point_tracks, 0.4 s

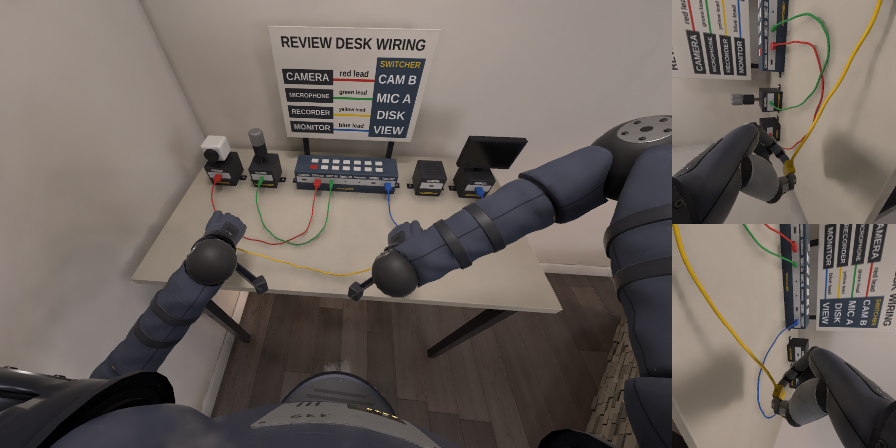R 192 66 573, 69 32 65, -22 -76 61, 7, tips 15 31 124, 15 61 125, 6 45 63, -10 42 56, -22 42 51. L -283 42 591, -67 25 70, -34 74 -59, 7, tips 15 -31 124, 15 -61 125, 7 -45 62, -10 -42 56, -22 -42 51. Camera 1430, 0 -62 -79
0: (388.7, 236.7, 0.495)
1: (418.5, 255.7, 0.565)
2: (413.7, 246.2, 0.581)
3: (0.015, 0.031, 0.124)
4: (0.015, 0.061, 0.125)
5: (0.006, 0.045, 0.063)
6: (-0.010, 0.042, 0.056)
7: (-0.022, 0.042, 0.051)
10: (238.2, 228.5, 0.507)
11: (215.8, 244.4, 0.584)
12: (222.6, 235.8, 0.599)
13: (0.015, -0.031, 0.124)
14: (0.015, -0.061, 0.125)
15: (0.007, -0.045, 0.062)
16: (-0.010, -0.042, 0.056)
17: (-0.022, -0.042, 0.051)

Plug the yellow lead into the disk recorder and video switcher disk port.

0: (436.4, 230.2, 0.492)
1: (457.2, 245.2, 0.571)
2: (452.0, 238.7, 0.583)
3: (0.017, 0.048, 0.119)
4: (0.018, 0.044, 0.120)
5: (0.006, 0.044, 0.063)
6: (-0.010, 0.043, 0.056)
7: (-0.021, 0.042, 0.051)
10: (281.6, 222.6, 0.504)
11: (256.6, 234.5, 0.589)
12: (261.7, 228.7, 0.600)
13: (0.016, -0.040, 0.122)
14: (0.017, -0.053, 0.122)
17: (-0.021, -0.042, 0.051)
